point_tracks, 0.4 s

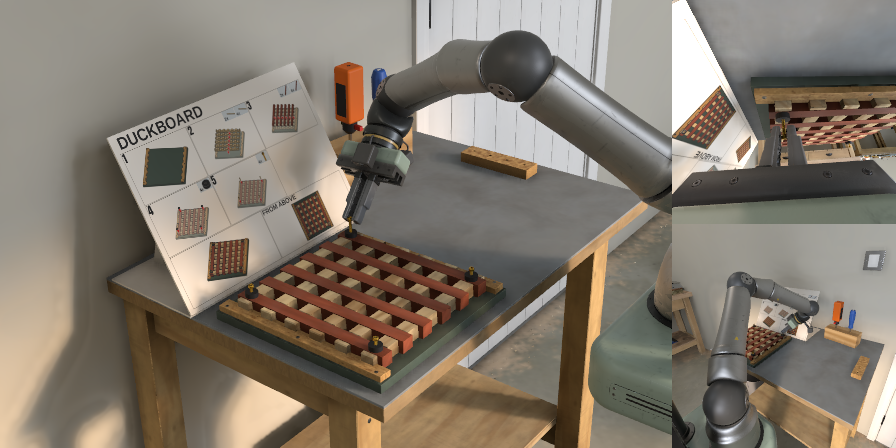R 29 -15 1814, -35 91 -21, 84 21 -49, 8. Base. Camera 897, -4 -89 -46
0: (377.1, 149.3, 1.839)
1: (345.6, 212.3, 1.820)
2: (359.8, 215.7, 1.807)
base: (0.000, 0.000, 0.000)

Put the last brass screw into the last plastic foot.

0: (377.2, 154.3, 1.843)
1: (347.7, 217.6, 1.823)
2: (358.1, 220.2, 1.813)
